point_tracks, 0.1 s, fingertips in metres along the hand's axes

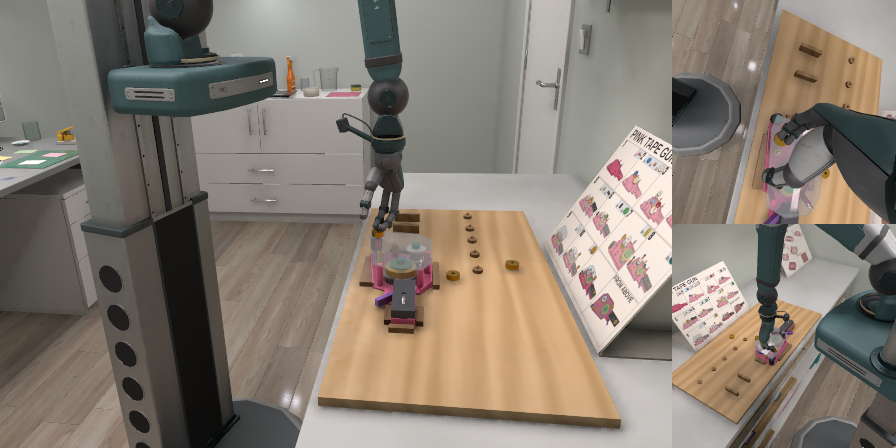R 73 -10 1080, -34 93 -15, 52 32 79, 50, tips 15 14 124, 24 78 125, 7 79 125. Base. Camera 493, -3 -93 -36
0: (392.0, 162.0, 1.098)
1: (363.4, 211.7, 1.053)
2: (380.1, 223.4, 1.108)
3 thumb: (0.015, 0.014, 0.124)
4 index: (0.024, 0.078, 0.125)
5 middle: (0.007, 0.079, 0.125)
base: (0.000, 0.000, 0.000)

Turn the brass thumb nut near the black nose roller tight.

0: (401.1, 167.0, 1.077)
1: (353.2, 209.6, 1.072)
2: (381.6, 226.7, 1.107)
4 index: (0.024, 0.085, 0.126)
5 middle: (0.007, 0.083, 0.127)
